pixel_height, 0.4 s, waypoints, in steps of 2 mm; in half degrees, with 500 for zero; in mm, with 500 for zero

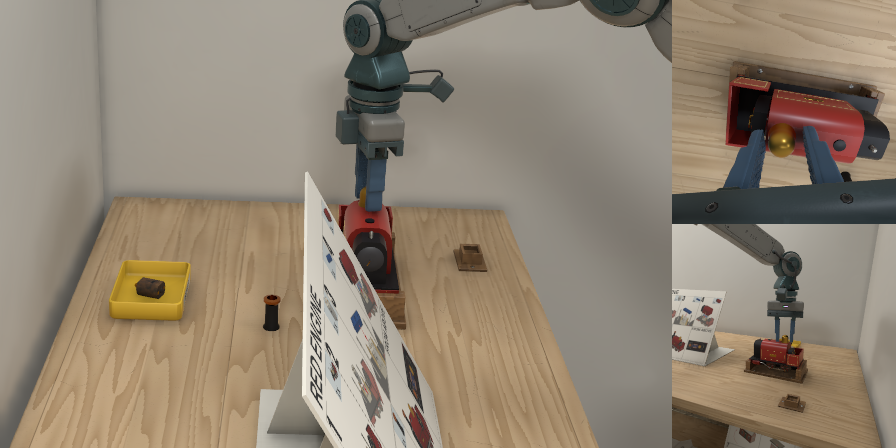R 69 552 1351, 0 100 0, 27 0 -96, 34. Camera 1499, 2 40 91, 100 -5 0

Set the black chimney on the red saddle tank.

R354174491500445500500
